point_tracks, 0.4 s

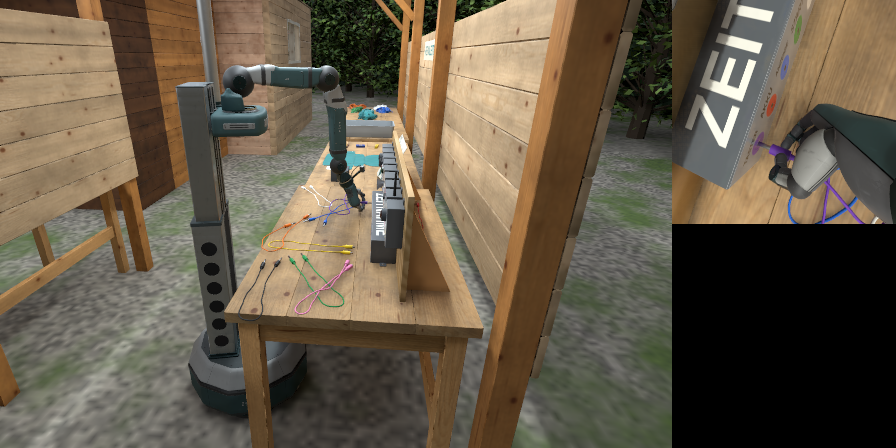R 132 -96 1826, 56 25 79, -6 96 -26, 2, tips 18 34 106, 18 58 108, 6 45 63. Base. Camera 1509, 1 -92 -39
0: (349.6, 194.7, 1.732)
1: (363.5, 200.2, 1.829)
2: (363.3, 204.7, 1.823)
3: (0.018, 0.034, 0.106)
4: (0.018, 0.058, 0.108)
5: (0.006, 0.045, 0.063)
base: (0.000, 0.000, 0.000)

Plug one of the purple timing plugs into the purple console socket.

0: (352.5, 194.3, 1.731)
1: (366.3, 200.0, 1.828)
2: (366.1, 204.1, 1.823)
3: (0.021, 0.053, 0.095)
4: (0.023, 0.039, 0.094)
5: (0.006, 0.045, 0.062)
